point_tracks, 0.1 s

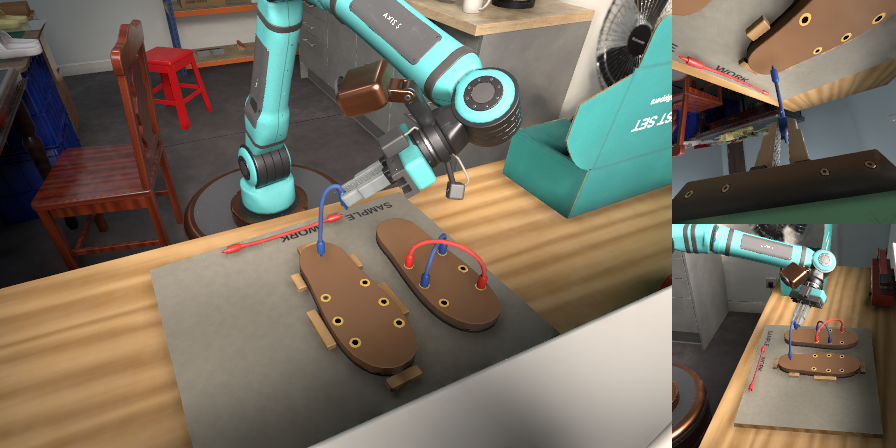R 21 -46 635, -82 49 29, 9 62 -78, 12. Camera 533, 0 -78 -62
0: (419.2, 149.1, 0.600)
1: (347.8, 186.4, 0.648)
2: (350.2, 198.3, 0.623)

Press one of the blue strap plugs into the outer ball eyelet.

0: (424.4, 169.1, 0.591)
1: (350.9, 206.0, 0.633)
2: (352.4, 214.1, 0.617)
